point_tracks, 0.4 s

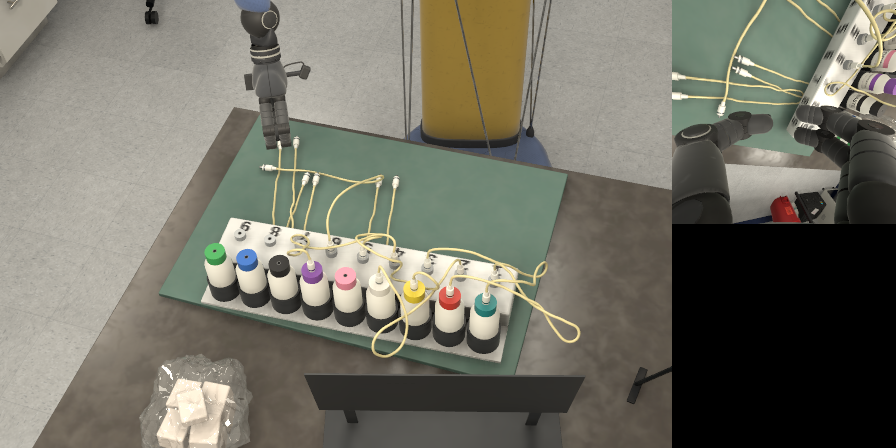R -119 -171 1947, 11 90 43, 9 42 -90, 26, tips 0 -25 159, 15 23 160, -15 24 161. Base. Camera 1548, -8 -64 -77
0: (269.6, 86.3, 1.896)
1: (277.5, 137.7, 1.968)
2: (278.2, 145.2, 1.927)
3: (0.000, -0.025, 0.159)
4: (0.015, 0.023, 0.160)
5: (-0.015, 0.024, 0.161)
base: (0.000, 0.000, 0.000)

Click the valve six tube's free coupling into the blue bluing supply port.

0: (258.0, 83.1, 1.886)
1: (265.6, 125.4, 1.981)
2: (267.0, 137.8, 1.946)
